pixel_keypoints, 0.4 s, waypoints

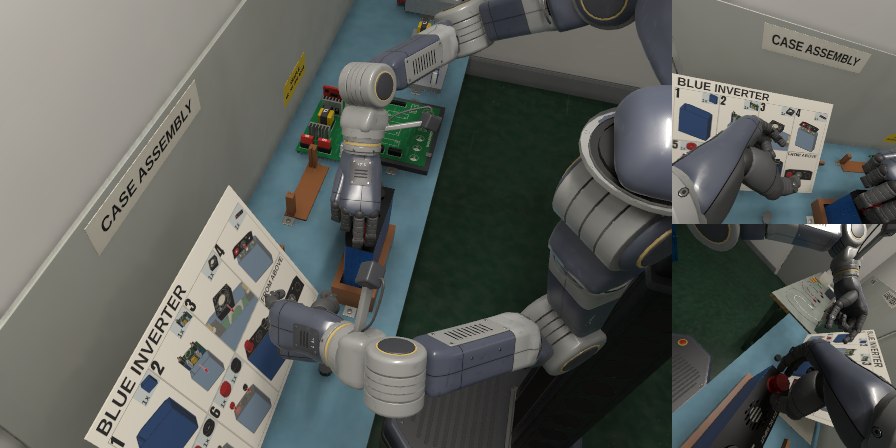R 47 8 947, -3 62 78, -9 78 -62, 33, tips 15 23 124, 23 71 125, 6 71 126, -10 40 66, -21 39 59. L -48 103 806, 1 -20 98, 100 3 0, 32, tips 15 -14 124, 15 -79 126, 6 -44 74, -10 -40 66, -22 -39 60. Base. Camera 950, 2 -62 -79

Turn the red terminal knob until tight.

R532433501528489499527522503t500505500i500495500m500494500r500500500l500500500 L459654500486607500447605500t500500500i500500500m500501499r500500500l500500500 B500500500
